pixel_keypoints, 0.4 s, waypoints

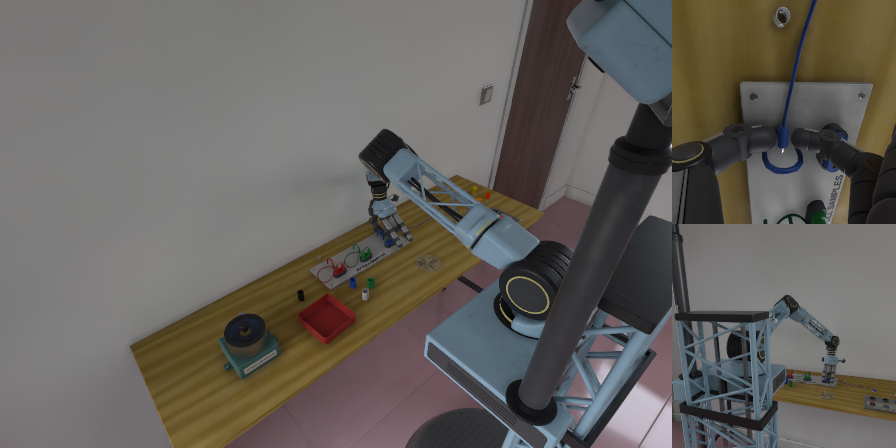R 209 46 1684, 16 87 46, 59 28 -75, 13, tips 0 -19 158, 30 122 160, 0 17 160, -30 123 159. Base. Camera 1051, -5 -81 -59

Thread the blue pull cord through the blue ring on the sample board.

R547475509547510511554514506t500500500i500504496m500500500r500502498 B500500500
